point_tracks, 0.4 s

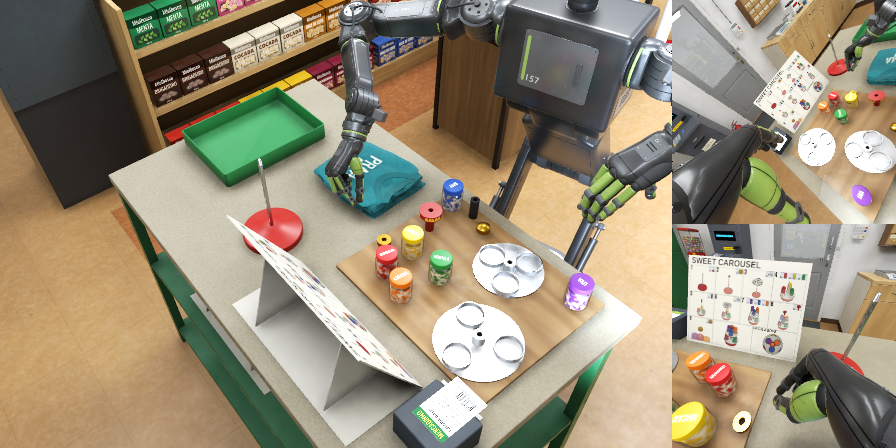R 45 -58 1451, 34 90 28, -84 42 -34, 0, tips 15 38 124, 16 54 126, 7 44 74, -10 40 66, -21 39 60. L 469 -40 1040, 6 68 73, 98 -19 10, 96, tips 15 12 123, 21 -106 124, 4 -106 125, -13 -107 122, -28 -104 102. Base. Camera 1955, -6 -69 -73
0: (336.9, 150.0, 1.417)
1: (357.9, 196.3, 1.454)
2: (350.8, 199.9, 1.447)
3: (0.015, 0.038, 0.124)
4: (0.016, 0.054, 0.126)
5: (0.007, 0.044, 0.074)
6: (-0.010, 0.040, 0.066)
7: (-0.021, 0.039, 0.060)
10: (637.9, 143.0, 0.952)
11: (649.2, 192.4, 1.045)
12: (584.1, 205.4, 1.034)
13: (0.015, 0.012, 0.123)
14: (0.021, -0.106, 0.124)
15: (0.004, -0.106, 0.125)
16: (-0.013, -0.107, 0.122)
17: (-0.028, -0.104, 0.102)
base: (0.000, 0.000, 0.000)

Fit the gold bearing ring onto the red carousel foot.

0: (336.9, 150.0, 1.418)
1: (363.3, 193.8, 1.459)
2: (345.5, 202.6, 1.442)
3: (0.015, 0.015, 0.124)
4: (0.015, 0.078, 0.126)
7: (-0.021, 0.039, 0.059)
10: (638.0, 142.8, 0.952)
11: (649.2, 192.3, 1.045)
12: (584.2, 205.3, 1.034)
